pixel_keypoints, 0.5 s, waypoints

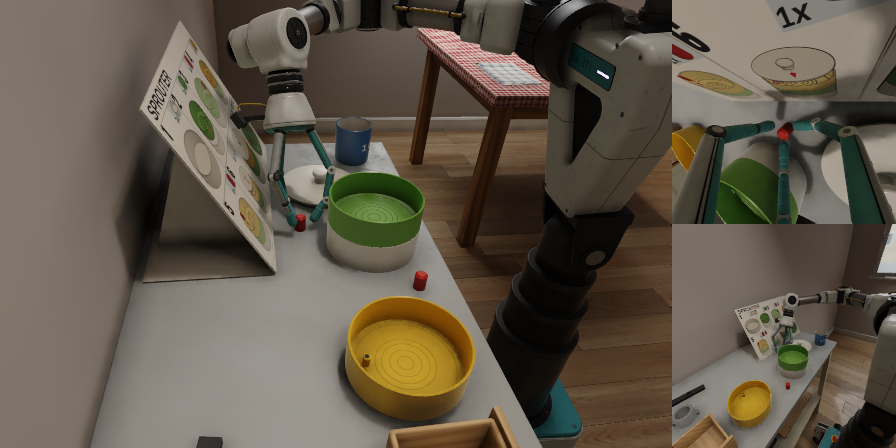R -61 -12 805, 9 98 18, 45 -20 87, 32, tips 0 -22 200, 19 11 199, -19 11 199. Camera 1336, 6 -81 -58

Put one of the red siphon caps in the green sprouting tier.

R455383501458491513468487489t500514500i490494500m510494500
